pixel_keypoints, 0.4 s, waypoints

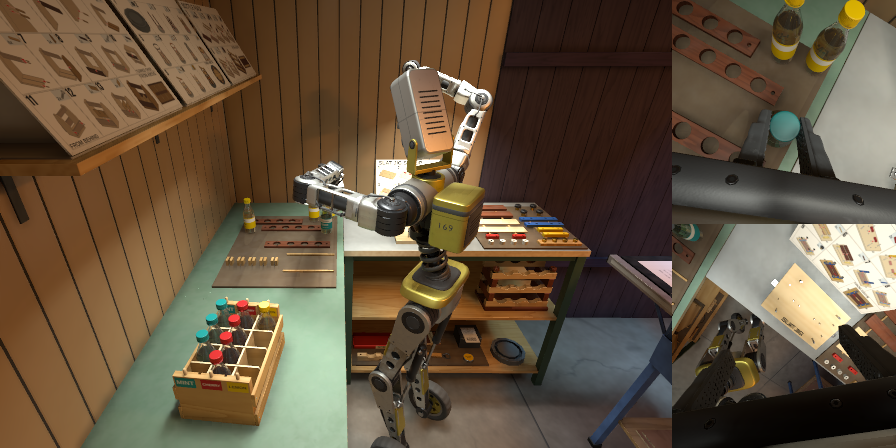R 293 -416 1527, 0 89 45, 59 -37 72, 110. L -42 -105 1617, -16 50 85, 96 -13 26, 28. Base. Camera 826, 0 -89 -45

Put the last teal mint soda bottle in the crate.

R572303500 L485398437482426438477427441
